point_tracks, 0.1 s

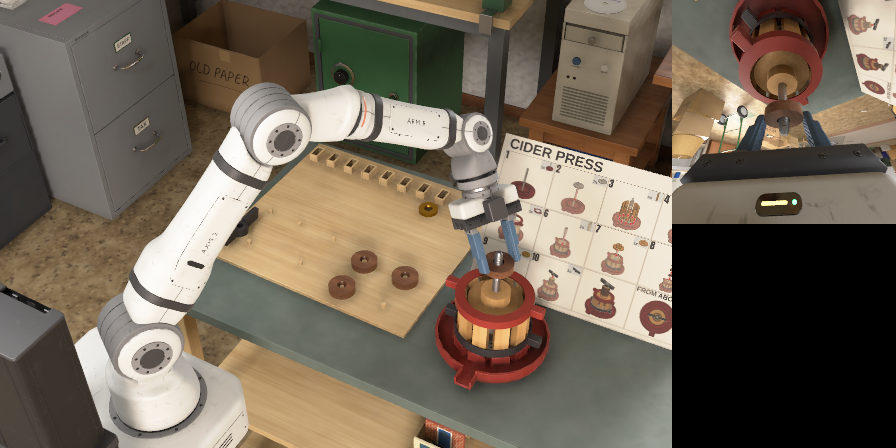R 279 62 1586, 28 94 18, 89 -32 31, 52. Base. Camera 1303, -5 -76 -65
0: (480.3, 192.9, 1.564)
1: (480.0, 266.5, 1.575)
2: (515.4, 252.3, 1.597)
base: (0.000, 0.000, 0.000)

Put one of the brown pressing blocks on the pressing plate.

0: (479.3, 208.8, 1.587)
1: (481.5, 280.2, 1.600)
2: (511.6, 267.9, 1.619)
